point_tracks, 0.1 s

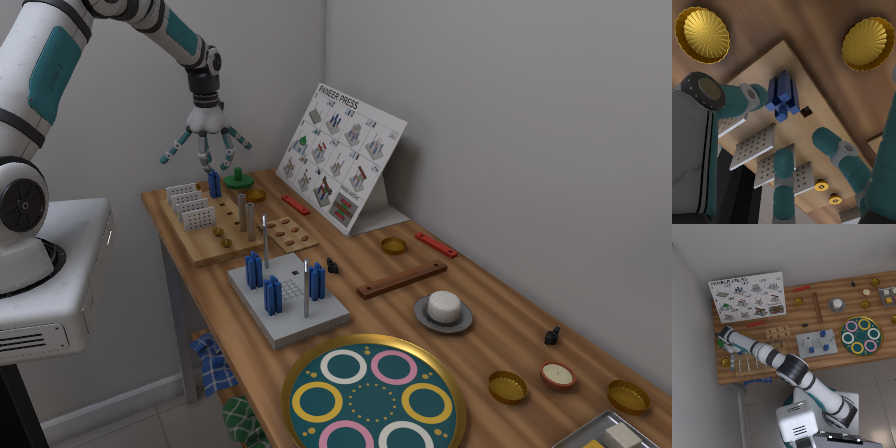R -317 -158 1241, -3 87 49, 51 43 -74, 51, tips 0 -34 146, 113 -37 129, 19 27 146, -19 27 147, -112 -37 130. Base. Camera 1416, 3 -87 -49
0: (206.7, 115.5, 1.183)
1: (207.1, 156.7, 1.268)
2: (215.9, 166.1, 1.215)
3: (0.000, -0.034, 0.146)
4: (0.113, -0.037, 0.129)
5: (0.019, 0.027, 0.146)
6: (-0.019, 0.027, 0.147)
7: (-0.112, -0.037, 0.130)
base: (0.000, 0.000, 0.000)

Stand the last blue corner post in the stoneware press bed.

0: (207.2, 120.2, 1.188)
1: (208.1, 161.5, 1.270)
2: (215.7, 169.8, 1.224)
3: (0.000, -0.029, 0.146)
4: (0.112, -0.036, 0.129)
5: (0.016, 0.023, 0.146)
6: (-0.016, 0.023, 0.147)
7: (-0.113, -0.037, 0.129)
